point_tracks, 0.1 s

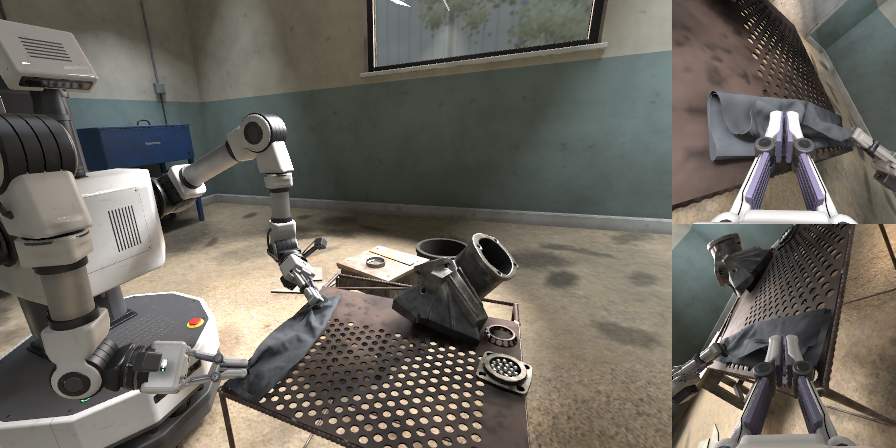R -161 240 537, 96 12 25, 2 86 -51, 1. L -48 172 736, 44 47 -76, -60 -47 -64, 1. Camera 814, -6 -95 -30
0: (159.0, 366.5, 0.507)
1: (239.0, 360.3, 0.543)
2: (237.4, 374.4, 0.532)
10: (295.4, 268.0, 0.828)
11: (310.7, 296.9, 0.730)
12: (316.8, 300.0, 0.743)

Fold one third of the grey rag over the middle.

0: (159.4, 363.0, 0.504)
1: (239.9, 358.2, 0.540)
2: (238.2, 371.3, 0.529)
10: (296.1, 265.6, 0.825)
11: (311.6, 294.9, 0.727)
12: (317.3, 297.7, 0.740)
